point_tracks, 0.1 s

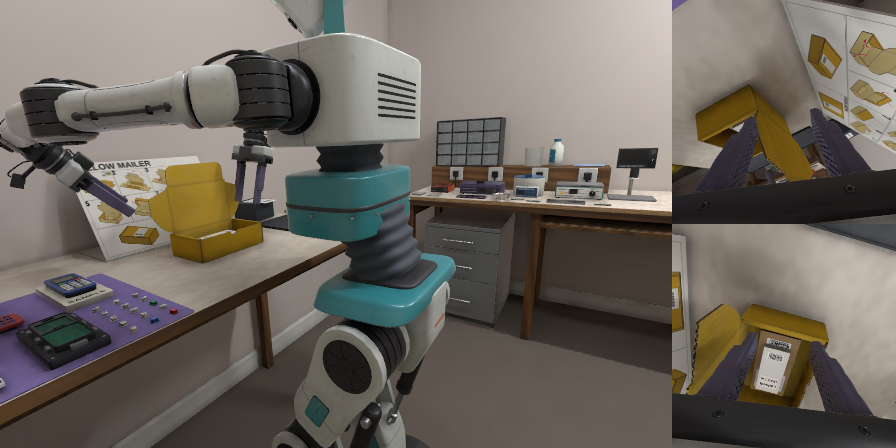R -279 -79 1092, -13 99 7, 88 15 -45, 64. L -554 -48 905, 42 53 73, -65 -38 66, 64. Base. Camera 300, -4 -97 -23
0: (250.9, 160.1, 1.083)
1: (236.7, 196.6, 1.111)
2: (256.9, 199.7, 1.073)
10: (79.2, 175.8, 0.817)
11: (119.6, 199.4, 0.932)
12: (127.6, 210.6, 0.877)
base: (0.000, 0.000, 0.000)

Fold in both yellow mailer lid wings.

0: (266.6, 159.7, 1.151)
1: (246.8, 192.4, 1.150)
2: (267.8, 195.8, 1.119)
10: (80.5, 175.6, 0.821)
11: (120.4, 199.2, 0.936)
12: (128.5, 210.2, 0.881)
